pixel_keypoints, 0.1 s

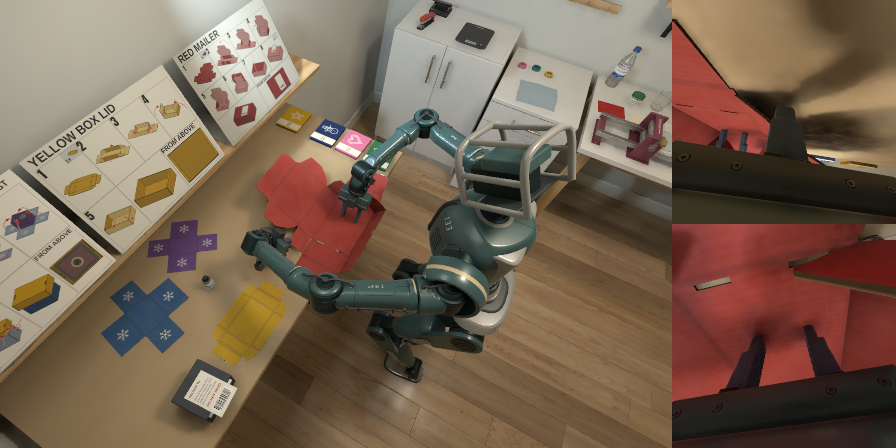R 52 -28 1390, -18 71 68, 88 42 -21, 45. L -169 61 1306, 38 2 92, -76 -56 33, 0. Base. Camera 1957, 6 -55 -83

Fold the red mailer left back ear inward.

R520454506505484506521495506 L441529486455524489460528489 B500500500
